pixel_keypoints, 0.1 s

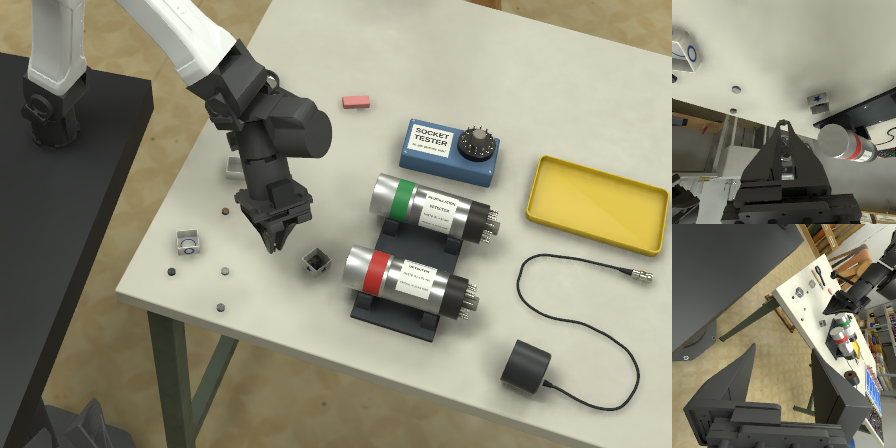R -293 217 1106, 20 -33 92, 80 -49 -35, 75. L -84 26 1356, 18 90 40, 89 -33 33, 10. Camera 1175, 7 -59 -81

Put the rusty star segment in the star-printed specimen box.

R179874500 L437411503470522507454535506
